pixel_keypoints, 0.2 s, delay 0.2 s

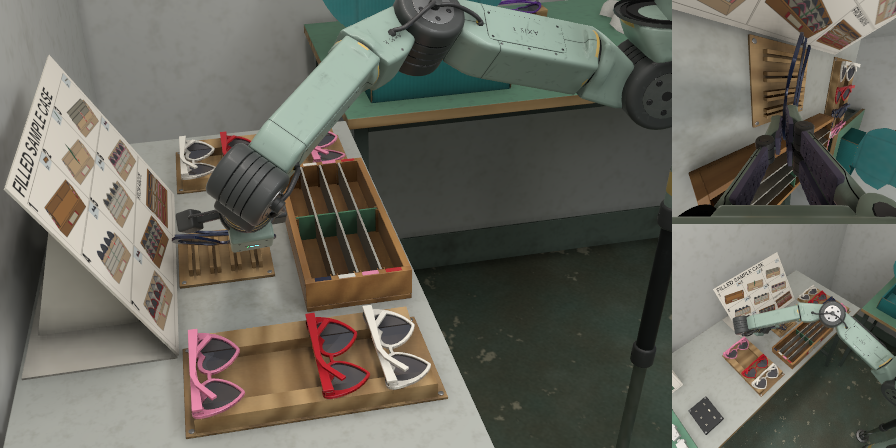R -122 14 1149, -11 23 97, -19 -96 21, 4. Base. Camera 693, -3 -85 -52

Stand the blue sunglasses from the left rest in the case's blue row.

R420415486415479482409461482 B500500500
